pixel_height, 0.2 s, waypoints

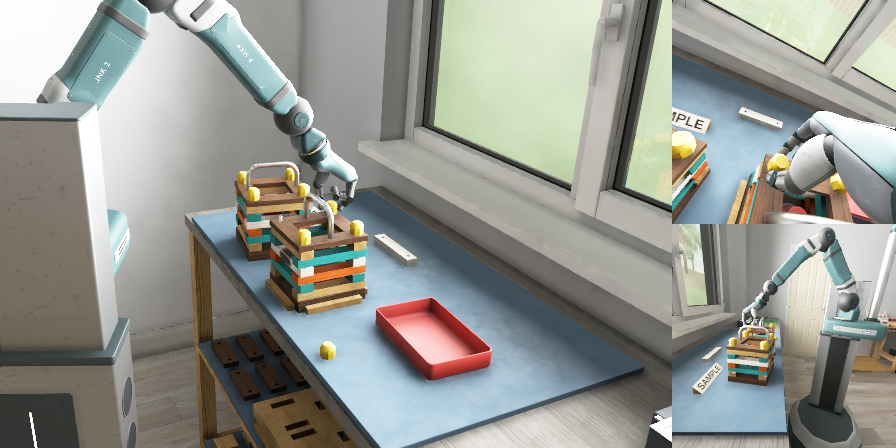R 7 538 1406, -14 97 20, 98 11 17, 13, tips 14 26 124, 15 65 125, 7 43 73. Base. Camera 714, 1 38 92, 100 -3 0

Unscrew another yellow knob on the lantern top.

R331204176493489498487t505539482i507466483m500500497 B500500500
